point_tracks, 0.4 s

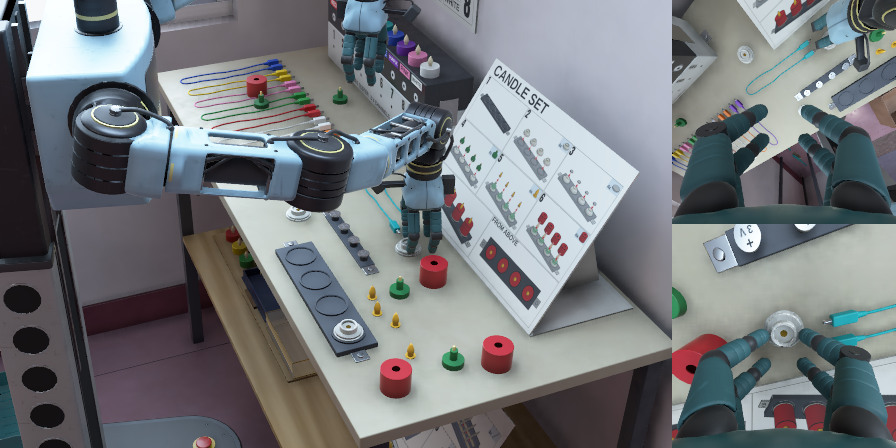R 144 25 1739, -1 83 56, -9 -56 83, 30, tips 19 -23 131, 19 23 131, -19 23 131, -19 -23 131. L 50 -264 1728, 0 83 56, -28 54 -80, 34, tips 19 25 131, 19 -25 131, -19 -25 131, -19 25 131. Base. Camera 1015, 0 -83 -56
0: (422.3, 178.0, 1.672)
1: (420.9, 245.6, 1.719)
2: (416.3, 229.3, 1.760)
3: (0.019, -0.023, 0.131)
4: (0.019, 0.023, 0.131)
5: (-0.019, 0.023, 0.131)
6: (-0.019, -0.023, 0.131)
10: (365.2, 2.5, 1.661)
11: (359.8, 75.6, 1.707)
12: (367.8, 62.7, 1.749)
13: (0.019, 0.025, 0.131)
14: (0.019, -0.025, 0.131)
15: (-0.019, -0.025, 0.131)
16: (-0.019, 0.025, 0.131)
base: (0.000, 0.000, 0.000)

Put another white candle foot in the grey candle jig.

0: (422.1, 179.7, 1.674)
1: (420.8, 246.8, 1.721)
2: (416.4, 231.2, 1.761)
3: (0.019, -0.022, 0.131)
4: (0.019, 0.022, 0.131)
5: (-0.019, 0.018, 0.131)
6: (-0.019, -0.018, 0.131)
10: (365.2, 2.5, 1.661)
11: (359.8, 75.6, 1.707)
12: (367.7, 62.6, 1.749)
13: (0.019, 0.025, 0.130)
